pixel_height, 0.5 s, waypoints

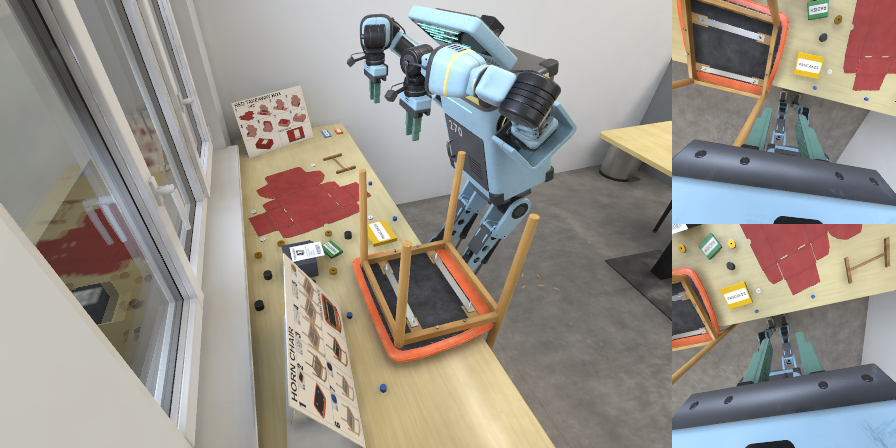R 115 477 1340, 0 100 -1, -25 1 97, 34. L 201 478 1020, 0 100 0, -26 0 97, 34. Base. Camera 945, -4 62 78, 100 6 0

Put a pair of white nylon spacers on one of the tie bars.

R374097468500500500500 L411133467 B499474500
